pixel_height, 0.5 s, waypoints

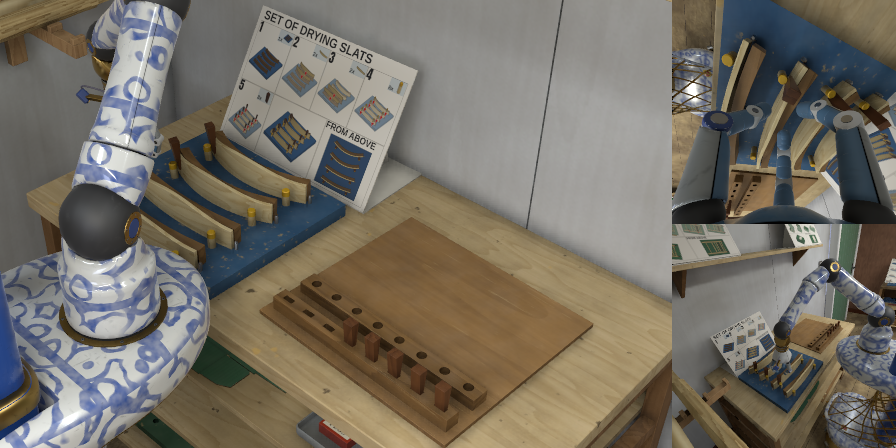R -360 1095 1671, 10 99 9, 78 -13 61, 34, tips 0 -25 147, 22 12 146, -22 12 146. Base. Camera 1240, 1 60 80, 100 -2 0

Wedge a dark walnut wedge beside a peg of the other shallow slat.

R201192151495495506501t500500500i500499500m500500500 B500500500
